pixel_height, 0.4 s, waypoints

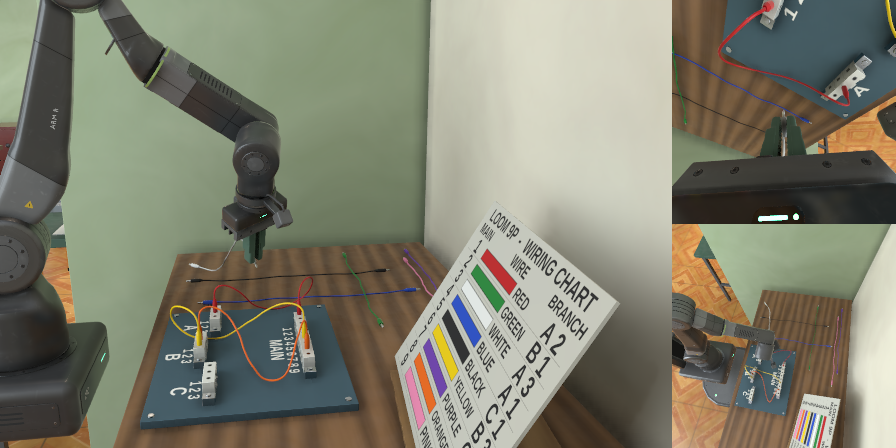R -157 345 1116, -12 91 41, -74 19 -65, 7. Base. Camera 479, 0 25 97, 100 1 0

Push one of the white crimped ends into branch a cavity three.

R216272123531546522493 B500500500
